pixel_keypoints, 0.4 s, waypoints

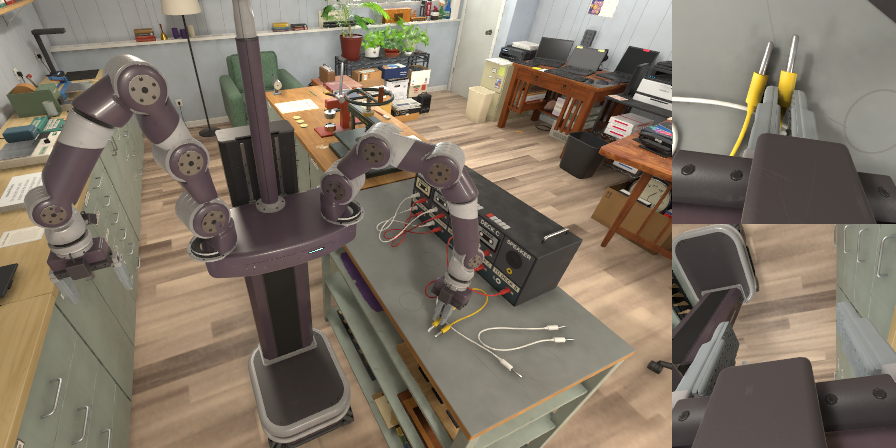R -521 144 770, 0 79 62, -92 24 -30, 94. L 311 280 1036, -21 88 42, -69 -44 57, 12. Base. Camera 889, 0 -79 -62

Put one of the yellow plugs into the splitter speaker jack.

R241536501294583501237607501 L619550467603602458610607469 B500500501
